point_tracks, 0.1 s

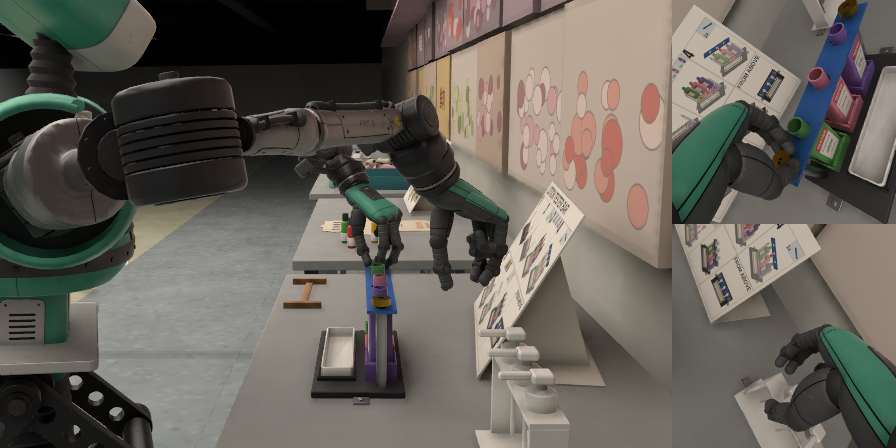R 162 66 948, 1 98 17, 87 -10 49, 38, tips 15 20 125, 24 74 125, 7 74 126, -10 40 66, -22 40 59. L 68 65 1334, 2 98 19, -75 -11 65, 10, tips 20 -37 122, 23 -57 122, 6 -67 125, -10 -43 55, -22 -42 51. Base. Camera 1297, -1 -98 -17
0: (464.5, 181.1, 0.927)
1: (444.7, 278.2, 0.933)
2: (480.6, 272.2, 0.962)
3: (0.015, 0.020, 0.125)
4: (0.024, 0.074, 0.125)
5: (0.007, 0.074, 0.126)
6: (-0.010, 0.040, 0.066)
7: (-0.022, 0.040, 0.059)
10: (372.3, 193.2, 1.311)
11: (366.3, 258.5, 1.344)
12: (379.4, 260.9, 1.324)
13: (0.020, -0.037, 0.122)
14: (0.023, -0.057, 0.122)
15: (0.006, -0.067, 0.125)
16: (-0.010, -0.043, 0.055)
17: (-0.022, -0.042, 0.051)
base: (0.000, 0.000, 0.000)

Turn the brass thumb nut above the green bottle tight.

0: (464.9, 181.2, 0.928)
1: (445.0, 278.1, 0.935)
2: (480.9, 272.1, 0.963)
3: (0.015, 0.021, 0.125)
5: (0.006, 0.074, 0.125)
10: (372.9, 192.5, 1.316)
11: (369.5, 258.0, 1.345)
12: (377.9, 259.7, 1.331)
13: (0.019, -0.059, 0.113)
14: (0.022, -0.050, 0.120)
15: (0.006, -0.048, 0.118)
16: (-0.011, -0.042, 0.056)
17: (-0.022, -0.042, 0.050)
